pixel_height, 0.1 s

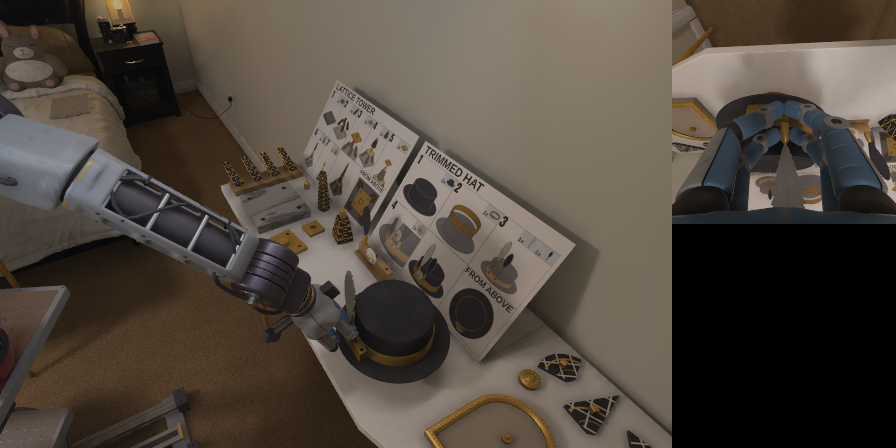R 3 647 455, 41 88 24, -47 -2 88, 0, tips 18 -6 146, 18 7 146, -18 13 147, -18 -11 147. Base. Camera 764, 0 65 76, 100 1 0

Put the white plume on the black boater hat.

R339329116500500500501t500496500i500504499m500499498r500500498 B500500500
